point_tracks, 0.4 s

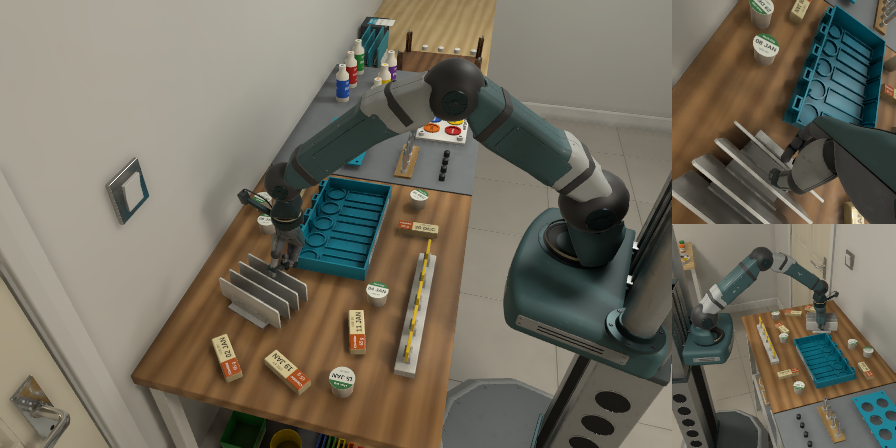R -130 108 1120, -34 93 15, 47 3 88, 0, tips 16 37 124, 18 58 108, 6 43 74. Base. Camera 866, -1 -76 -65
0: (293.8, 221.6, 1.102)
1: (273.0, 272.7, 1.111)
2: (278.2, 272.2, 1.129)
3: (0.016, 0.037, 0.124)
4: (0.018, 0.058, 0.108)
5: (0.006, 0.043, 0.074)
base: (0.000, 0.000, 0.000)

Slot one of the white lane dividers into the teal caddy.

0: (293.6, 222.6, 1.103)
1: (272.8, 273.6, 1.112)
2: (278.0, 273.0, 1.130)
3: (0.016, 0.036, 0.123)
5: (0.007, 0.043, 0.074)
